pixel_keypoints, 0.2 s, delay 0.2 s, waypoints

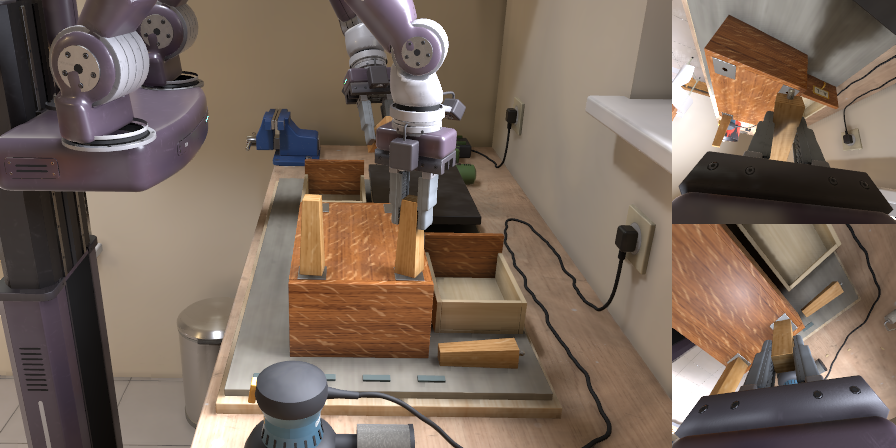R 104 -11 923, 0 92 39, 86 20 -47, 28. L 80 -157 1208, 14 96 -23, 97 -9 24, 29. Base. Camera 589, 1 -92 -39

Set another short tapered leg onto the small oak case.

R579361504574482508576497494 L514253494531333471519337483 B500500500
